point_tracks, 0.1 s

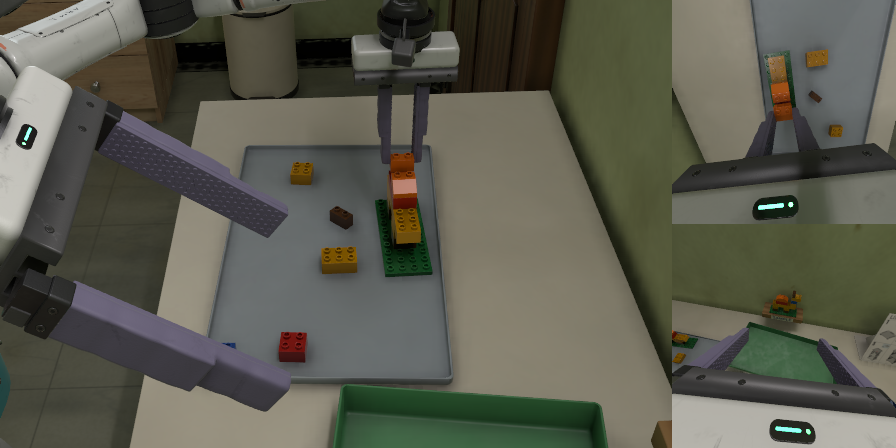R -43 38 479, 80 43 41, 6 64 -77, 128. L 88 -98 1129, 2 77 64, -100 5 -3, 30. Base. Camera 774, -3 -77 -64
0: (64.8, 197.0, 0.429)
1: (261.9, 208.8, 0.536)
2: (258.2, 390.9, 0.422)
10: (402.9, 72.4, 1.053)
11: (381.6, 151.3, 1.129)
12: (418.6, 149.6, 1.130)
base: (0.000, 0.000, 0.000)

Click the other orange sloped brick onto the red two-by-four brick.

0: (64.1, 197.4, 0.429)
1: (261.5, 209.2, 0.535)
2: (257.7, 391.6, 0.422)
10: (402.4, 77.4, 1.057)
11: (384.8, 155.4, 1.134)
12: (415.1, 154.0, 1.134)
